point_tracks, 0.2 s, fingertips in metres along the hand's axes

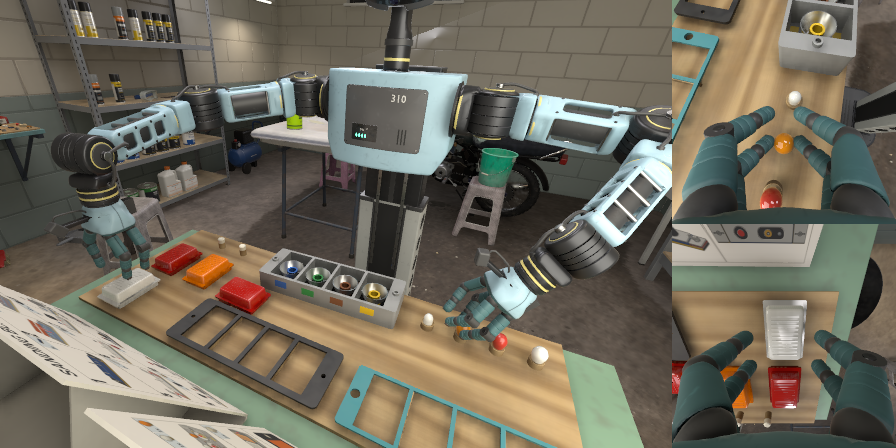R -430 77 633, -4 88 47, -91 -23 36, 63, tips 19 -40 131, 19 40 131, -19 40 131, -19 -40 131. L 222 173 571, -63 61 47, 22 -44 87, 19, tips 19 18 131, 19 -17 131, -19 -19 132, -19 19 131. Base. Camera 464, 4 -88 -47
0: (102.9, 207.2, 0.577)
1: (135.0, 267.1, 0.618)
2: (107.6, 255.9, 0.648)
3 thumb: (0.019, -0.040, 0.131)
4 index: (0.019, 0.040, 0.131)
5 middle: (-0.019, 0.040, 0.131)
6 ring: (-0.019, -0.040, 0.131)
10: (517.4, 283.8, 0.515)
11: (456.2, 311.1, 0.588)
12: (458.8, 326.2, 0.554)
13 thumb: (0.019, 0.018, 0.131)
14 index: (0.019, -0.017, 0.131)
15 middle: (-0.019, -0.019, 0.132)
16 ring: (-0.019, 0.019, 0.131)
base: (0.000, 0.000, 0.000)

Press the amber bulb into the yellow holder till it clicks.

0: (103.0, 207.0, 0.577)
1: (135.2, 267.0, 0.618)
2: (107.6, 255.8, 0.648)
10: (522.1, 268.5, 0.501)
11: (458.8, 298.4, 0.575)
12: (461.6, 313.3, 0.541)
15 middle: (-0.019, -0.018, 0.132)
16 ring: (-0.019, 0.017, 0.131)
